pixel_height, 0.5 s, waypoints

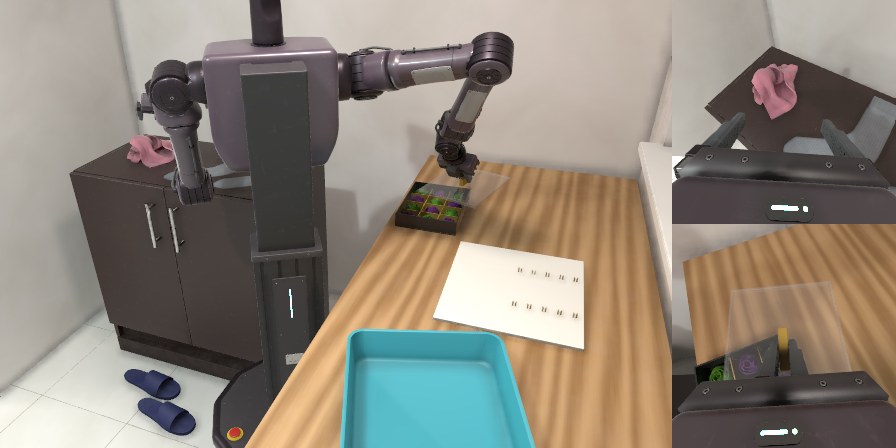R 384 710 1579, 40 77 50, 78 -1 -62, 13. L -580 561 1763, -29 66 70, 96 18 23, 110. Base. Camera 809, -1 48 88, 100 2 0

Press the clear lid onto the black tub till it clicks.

R435186091500466500487 L160117248 B500500500
